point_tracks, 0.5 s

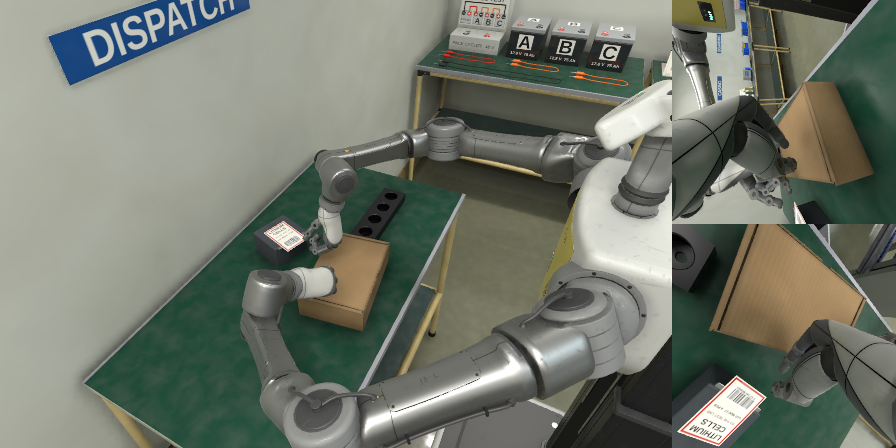R -71 52 1206, -68 38 63, 49 87 1, 6, tips 16 34 134, 17 67 135, 7 47 80, -11 44 71. L -44 145 1073, -6 3 100, -99 10 -7, 8, tips 16 -34 135, 16 -68 136, 7 -47 80, -11 -43 72. Base. Camera 939, -3 -76 -65
0: (339.4, 225.6, 1.131)
1: (307.2, 237.6, 1.206)
2: (311.8, 245.8, 1.206)
3: (0.016, 0.034, 0.134)
4: (0.017, 0.067, 0.135)
5: (0.007, 0.047, 0.080)
6: (-0.011, 0.044, 0.071)
10: (318.3, 287.6, 0.953)
11: (311.5, 282.6, 1.072)
12: (322.7, 281.3, 1.073)
13: (0.016, -0.034, 0.135)
14: (0.016, -0.068, 0.136)
15: (0.007, -0.047, 0.080)
16: (-0.011, -0.043, 0.072)
base: (0.000, 0.000, 0.000)

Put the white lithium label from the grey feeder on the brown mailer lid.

0: (335.4, 229.6, 1.140)
1: (303.7, 239.2, 1.217)
2: (308.6, 247.3, 1.220)
4: (0.017, 0.066, 0.135)
10: (311.4, 288.5, 0.951)
11: (306.4, 283.7, 1.071)
12: (317.6, 282.6, 1.072)
13: (0.015, -0.034, 0.135)
14: (0.016, -0.069, 0.136)
15: (0.006, -0.047, 0.080)
